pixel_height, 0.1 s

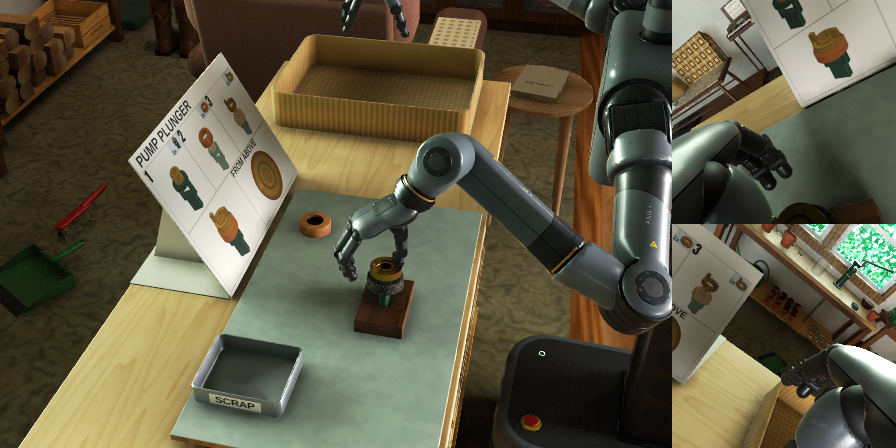R 73 676 1606, 0 100 0, -95 0 30, 96, tips 17 -13 122, 29 106 123, 6 107 125, -18 107 121. L 52 846 1068, 2 100 0, 100 -2 9, 62, tips 17 -6 124, 27 -85 125, 6 -85 124, -16 -85 121. Base. Camera 966, -1 59 81, 100 1 0

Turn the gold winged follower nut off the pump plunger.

R374027290500500500500 L359254119500501501495t504494500i500499500m500500500r500500500 B500500500
